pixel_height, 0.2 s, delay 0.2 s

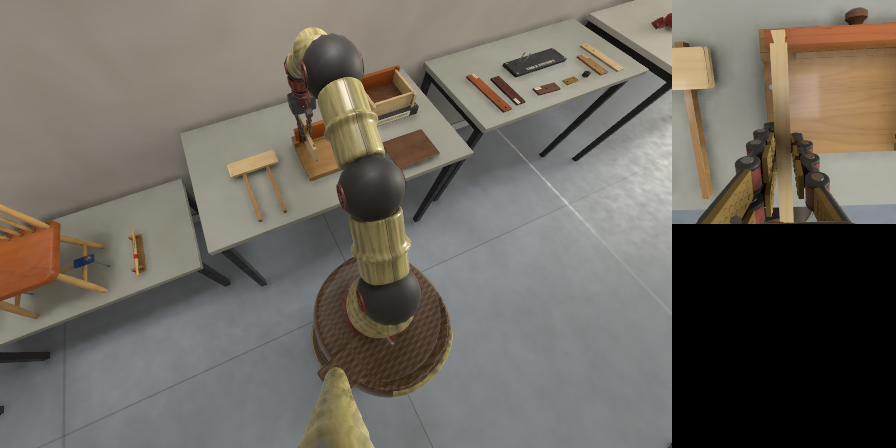R -120 792 790, -1 100 -1, 92 1 40, 13. Base. Camera 990, 0 90 43, 100 0 0

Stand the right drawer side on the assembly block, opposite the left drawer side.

R304134181501500501487 B500500500
